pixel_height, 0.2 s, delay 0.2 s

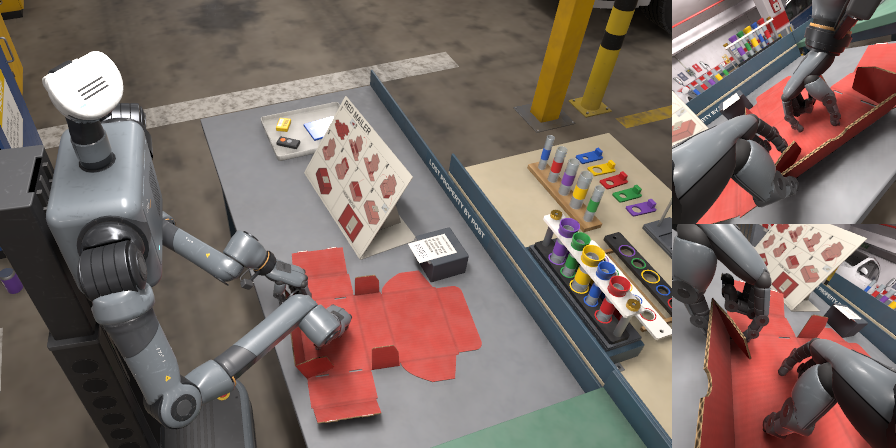R -26 1335 915, -15 99 7, 52 2 86, 39, tips 17 6 124, 26 79 125, 6 44 73, -13 40 65. L -109 1303 989, 8 99 -13, -99 7 -9, 16, tips 16 -24 123, 25 -68 124, 6 -44 68, -13 -41 60. Base. Camera 1353, 0 71 70, 100 0 0

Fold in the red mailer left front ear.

R325335008498500502506t500498500i501509500m500500500r500500500 L295302050500500500501t501498500i501496501m500501506r500501505 B500500500
